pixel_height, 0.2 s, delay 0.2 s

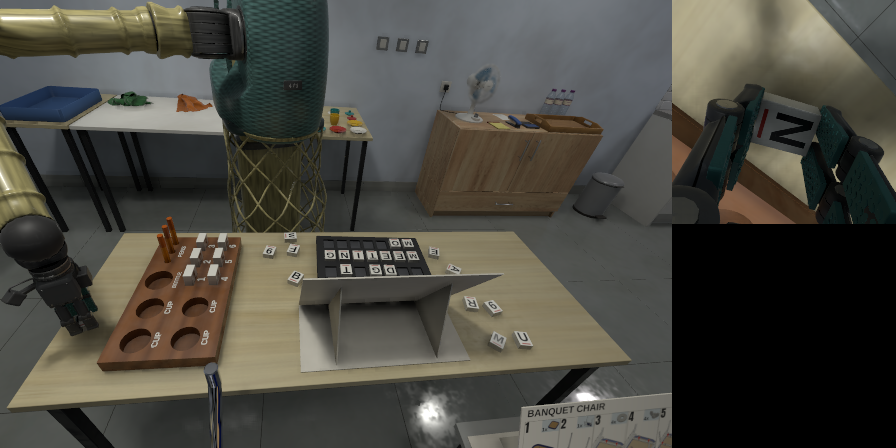R -528 645 449, 0 100 -1, -54 1 84, 41. Base. Camera 705, 5 59 80, 100 -9 0

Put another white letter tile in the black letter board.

R114288117500471501490 B500500500
